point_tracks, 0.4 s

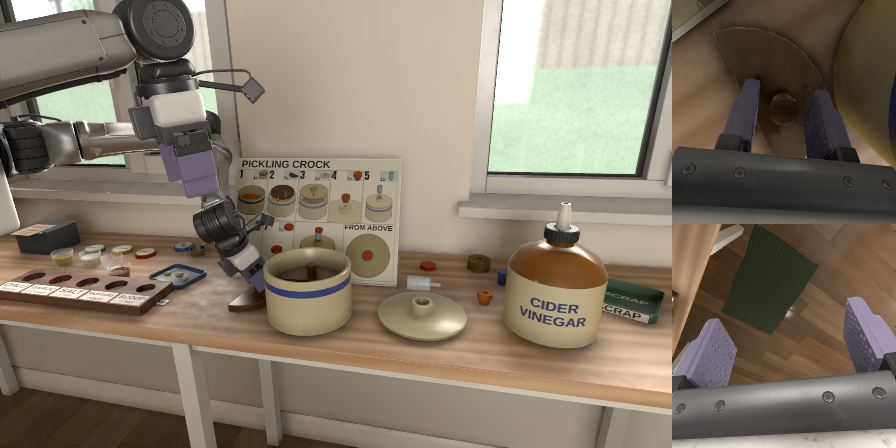R -187 -60 526, 11 92 38, 53 27 -81, 94. L -178 126 936, 38 75 54, 60 25 -76, 40. Base. Camera 466, -3 -94 -33
0: (164.4, 77.3, 0.481)
1: (179.5, 168.6, 0.572)
2: (201.1, 184.6, 0.480)
10: (229.7, 239.7, 0.870)
11: (263.0, 282.8, 0.913)
12: (250.8, 273.6, 0.958)
base: (0.000, 0.000, 0.000)

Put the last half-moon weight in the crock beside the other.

0: (164.4, 76.9, 0.481)
1: (179.5, 168.3, 0.572)
2: (201.2, 184.2, 0.480)
10: (230.5, 242.0, 0.873)
11: (259.6, 281.7, 0.931)
12: (255.5, 278.6, 0.946)
